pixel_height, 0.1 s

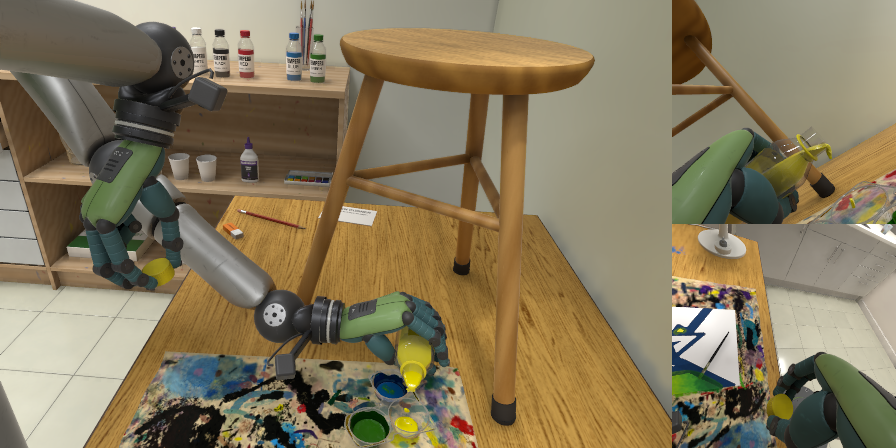R -186 304 440, 25 97 6, -62 21 -76, 22, tips 17 28 124, 25 64 125, 7 66 125, -10 43 56, -22 42 51. L 153 460 471, 80 57 -18, -57 82 3, 4, tips 16 -31 122, 21 -55 123, 4 -45 122, -13 -52 121, -28 -67 109. Camera 526, 2 48 88, 100 -4 0

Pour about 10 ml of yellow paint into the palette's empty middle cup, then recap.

R156266222500500500485t503540481i496480492m498480491r500499500l500500500 L436359066500500500496t502471489i499514495m500502499r500502499l501502499
